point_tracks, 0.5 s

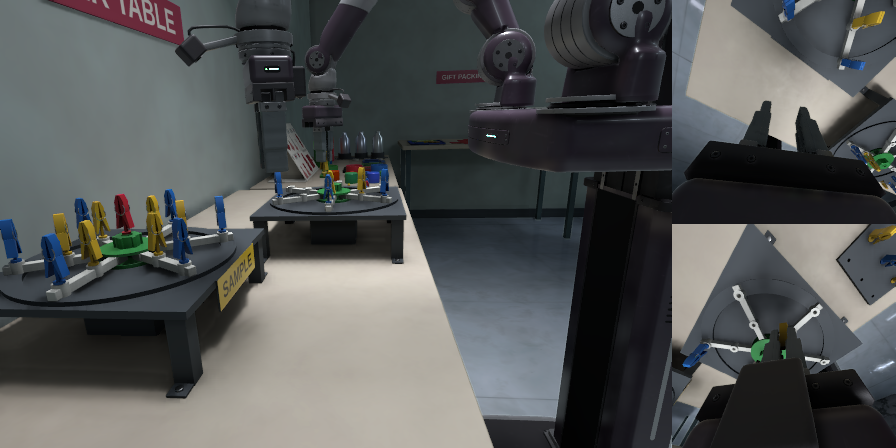R -30 -169 1004, 3 96 27, 68 -22 70, 11. L -82 -83 523, 4 96 27, -29 -24 92, 36. Base. Camera 291, -3 -96 -27
0: (321.4, 105.9, 0.971)
1: (318.7, 156.2, 0.993)
2: (327.3, 155.0, 1.015)
10: (264.6, 61.6, 0.491)
11: (269.4, 157.8, 0.549)
12: (275.9, 162.0, 0.497)
base: (0.000, 0.000, 0.000)

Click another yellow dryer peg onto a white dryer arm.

0: (301.2, 104.7, 0.866)
1: (299.2, 160.7, 0.894)
2: (307.3, 160.1, 0.903)
10: (264.6, 61.6, 0.491)
11: (269.4, 157.8, 0.549)
12: (275.9, 162.1, 0.497)
